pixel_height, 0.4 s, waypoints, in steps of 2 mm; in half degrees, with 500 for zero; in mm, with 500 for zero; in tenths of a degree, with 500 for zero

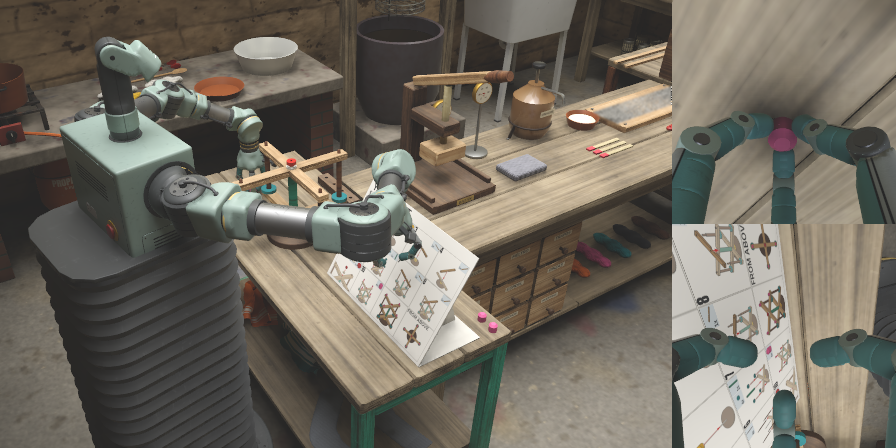R 119 968 1281, 0 100 -1, -99 0 11, 42, tips 0 -29 133, 25 14 133, -25 15 133. L -281 1180 1948, 0 100 0, 17 0 -99, 19, tips 0 16 147, 15 -9 147, -16 -9 147. Base. Camera 1959, 0 56 83, 100 1 0

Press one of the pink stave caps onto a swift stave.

R389258495500501499499t500500500i500500500m500500500 L252188389501501501482t500489494i486508492m513508492 B500500500
